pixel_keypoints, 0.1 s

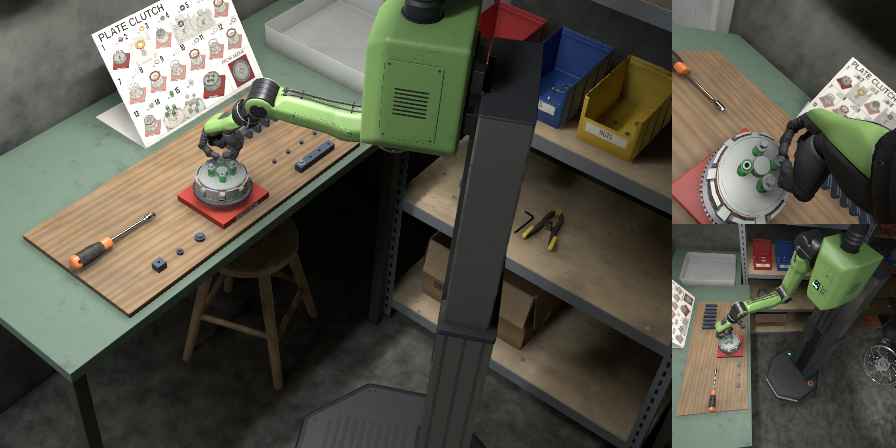R -260 -150 2113, -4 73 69, -88 -35 32, 0, tips 13 36 107, 23 55 109, 7 44 70, -10 41 62. Base. Camera 2317, 4 -73 -69

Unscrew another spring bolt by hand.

R383338500389404500382399500t496500500i502499499m500500499r500500499 B500500500
